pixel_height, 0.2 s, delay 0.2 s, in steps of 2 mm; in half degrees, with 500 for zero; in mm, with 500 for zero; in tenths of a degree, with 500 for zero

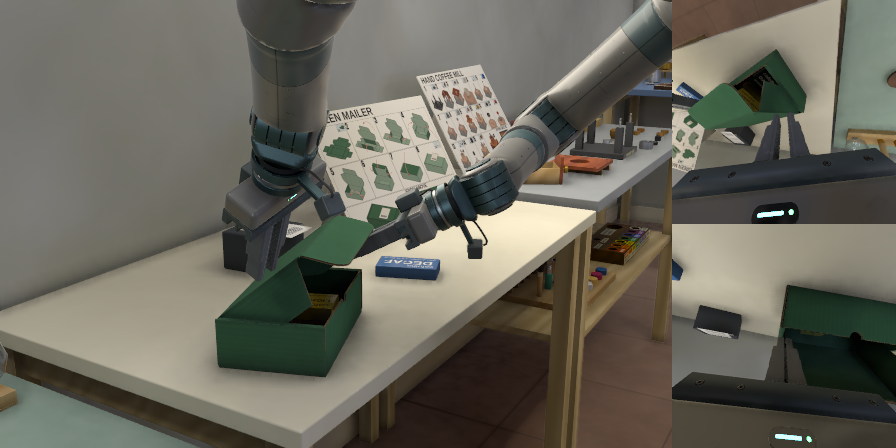R 3 399 1229, -86 47 20, -22 1 -98, 2. L -102 336 999, -20 82 54, -63 32 -71, 14. Base. Camera 1278, 0 27 96, 100 2 0

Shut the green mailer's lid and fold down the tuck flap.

R340255439500500500499 L246261468501513485500 B500500500
